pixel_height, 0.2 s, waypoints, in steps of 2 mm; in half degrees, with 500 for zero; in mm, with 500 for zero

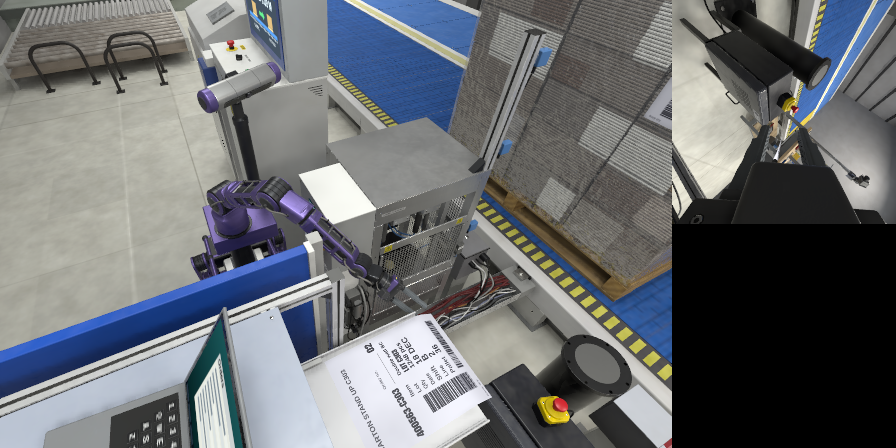R 269 1017 577, 79 48 -37, 59 -75 28, 36. Camera 2004, 0 73 69, 100 0 0

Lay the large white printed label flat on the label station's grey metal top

R424314485501501496500
